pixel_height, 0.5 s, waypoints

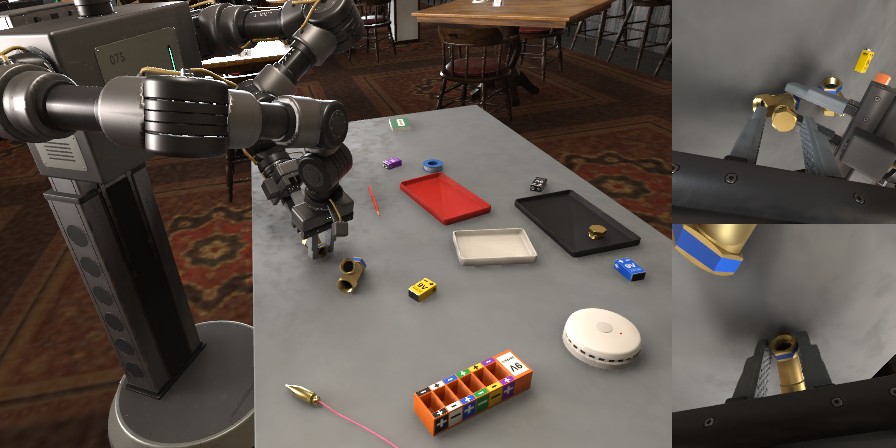R -76 531 801, -14 96 23, -83 1 -55, 28. L -105 494 844, 40 71 -57, 41 -70 -58, 36. Base. Camera 547, -4 51 86, 100 9 0

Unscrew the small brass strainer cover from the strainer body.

R320248017500500500472 L305223053500500500464 B500500500
